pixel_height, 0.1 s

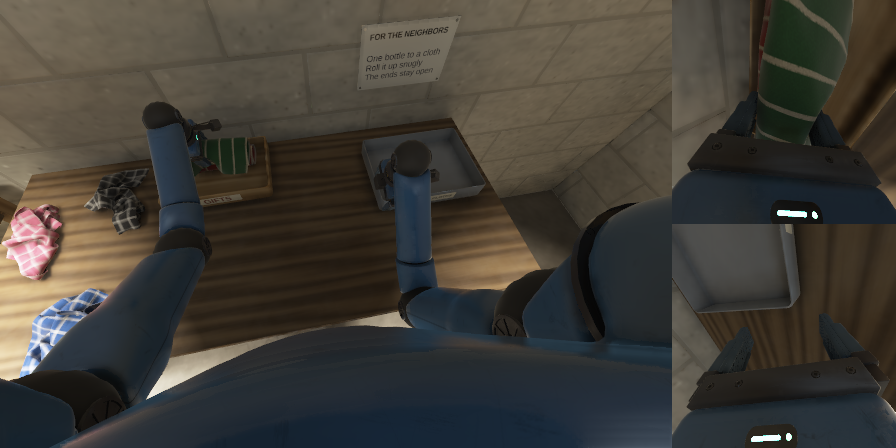R 138 616 446, -6 94 33, 17 34 -93, 93. L -414 615 595, -8 90 43, 16 44 -88, 67. Base. Camera 745, 0 88 48, 100 0 0

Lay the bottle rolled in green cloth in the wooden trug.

R383190129 L204150127501500500492
